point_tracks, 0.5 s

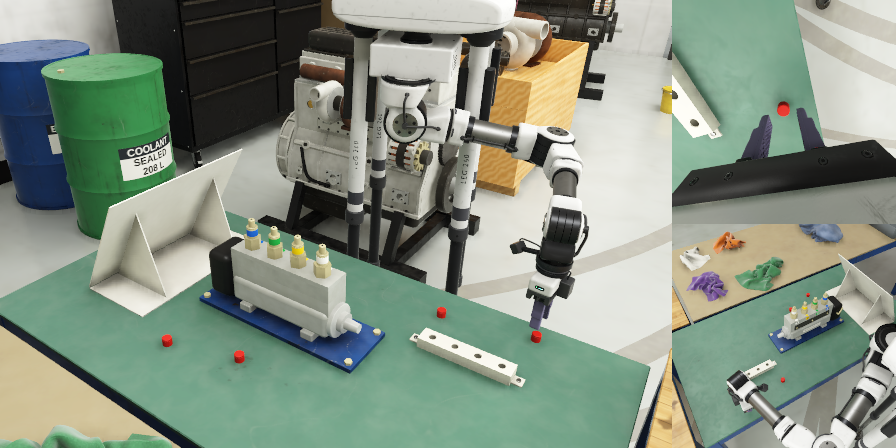R 429 197 1202, -3 87 49, 63 -37 69, 36. Base. Camera 809, 1 -87 -48
0: (550.7, 269.4, 1.143)
1: (533.6, 323.2, 1.183)
2: (543.7, 310.4, 1.221)
base: (0.000, 0.000, 0.000)

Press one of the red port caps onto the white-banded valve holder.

0: (549.7, 274.7, 1.149)
1: (532.9, 328.1, 1.188)
2: (543.0, 315.3, 1.227)
